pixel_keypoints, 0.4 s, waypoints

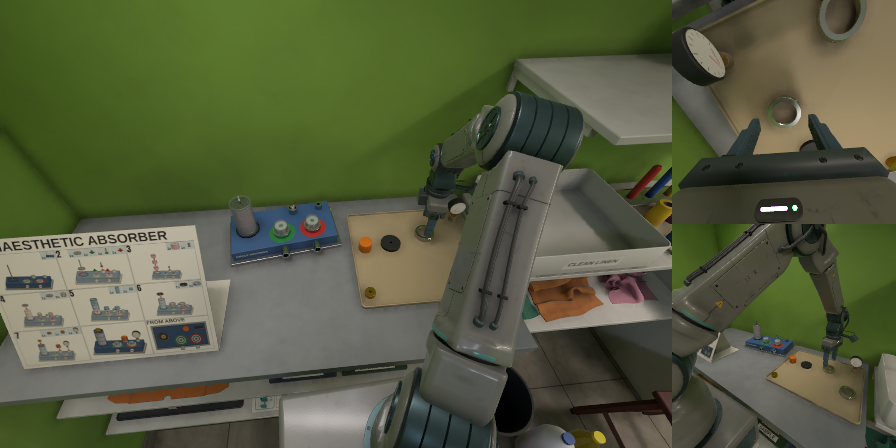R 269 -5 907, 0 68 74, -16 73 -67, 69. Base. Camera 723, 0 -68 -73

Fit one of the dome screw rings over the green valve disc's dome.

R597467536586494531588527534 B500500500
